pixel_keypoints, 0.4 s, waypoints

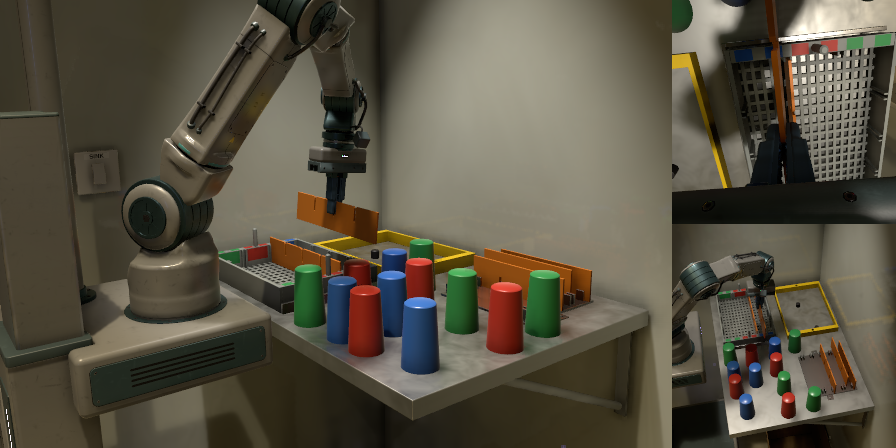R -3 -33 1320, -7 98 17, -83 4 -56, 4. Base. Camera 413, -3 -98 -21

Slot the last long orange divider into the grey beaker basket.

R456401521454487518447488521 B500500500
